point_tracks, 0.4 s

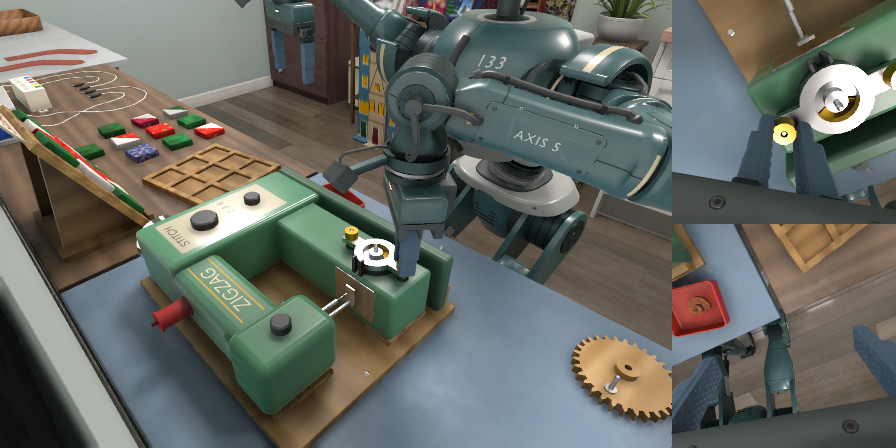R -84 -307 832, 1 81 58, -53 -49 69, 110. L 86 44 521, 1 81 58, -5 -58 81, 18. Base. Camera 471, -1 -81 -58
0: (287.7, 0.4, 0.762)
1: (308.3, 76.4, 0.787)
2: (278.3, 61.0, 0.877)
10: (412.9, 173.3, 0.451)
11: (401.1, 248.9, 0.536)
12: (406.8, 268.6, 0.506)
base: (0.000, 0.000, 0.000)

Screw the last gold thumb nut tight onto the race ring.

10: (412.8, 173.3, 0.451)
11: (394.1, 246.1, 0.541)
12: (414.4, 271.9, 0.501)
